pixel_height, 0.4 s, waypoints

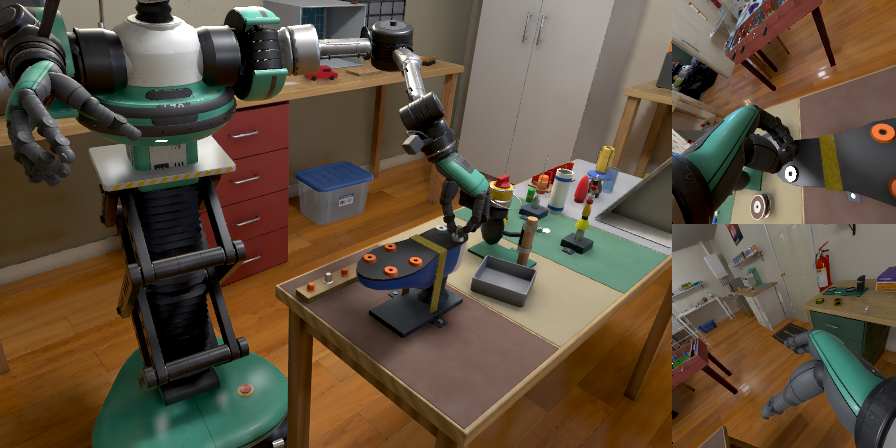R -254 205 557, 81 54 -25, -26 -6 -96, 96, tips 15 -12 123, 21 106 124, 4 106 125, -13 107 122, -28 104 102. L 252 444 856, -1 100 1, -91 -1 42, 5, tips 17 -36 124, 23 -56 124, 7 -58 125, -10 -40 60, -21 -40 54. Base. Camera 614, 2 46 89, 100 -5 0

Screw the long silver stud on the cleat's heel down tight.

R099143409500500500500 L458226170499586501495t498486495i499505498m499508496r500499497l500499498 B500500500
